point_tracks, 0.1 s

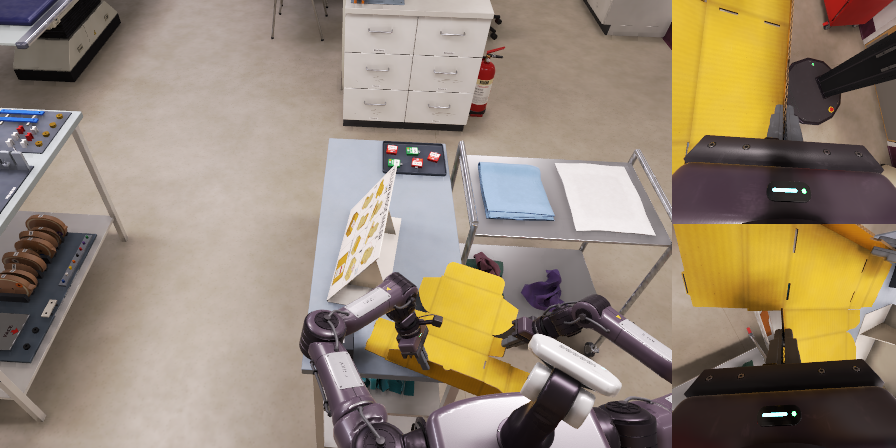R 495 345 1453, -48 46 75, -85 -45 -27, 2. L 254 399 1430, 40 85 35, -39 50 -77, 3. Base. Camera 2181, 1 -68 -73
0: (538.8, 330.0, 1.363)
1: (509.1, 344.0, 1.456)
2: (503.3, 341.1, 1.450)
10: (409.7, 330.7, 1.388)
11: (423.5, 366.2, 1.421)
12: (425.5, 360.4, 1.439)
base: (0.000, 0.000, 0.000)

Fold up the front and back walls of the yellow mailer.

0: (532.5, 332.8, 1.349)
1: (506.5, 343.3, 1.451)
2: (500.5, 341.1, 1.447)
10: (409.9, 330.1, 1.390)
11: (424.3, 365.0, 1.424)
12: (425.9, 359.8, 1.440)
